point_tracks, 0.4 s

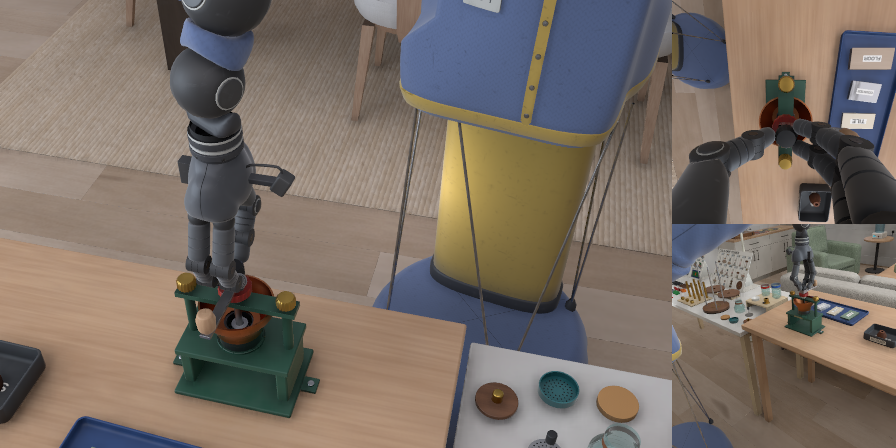R -129 48 1002, 1 74 67, -30 64 -71, 22, tips 0 -23 176, 15 21 178, -15 22 178. Camera 925, 0 -74 -67
0: (221.8, 187.0, 0.922)
1: (238.5, 249.9, 1.017)
2: (225.5, 272.4, 0.988)
3: (0.000, -0.023, 0.176)
4: (0.015, 0.021, 0.178)
5: (-0.015, 0.022, 0.178)

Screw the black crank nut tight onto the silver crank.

0: (220.7, 184.3, 0.919)
1: (238.3, 246.4, 1.016)
2: (223.7, 271.5, 0.983)
3: (0.000, -0.025, 0.176)
4: (0.015, 0.023, 0.178)
5: (-0.015, 0.024, 0.178)
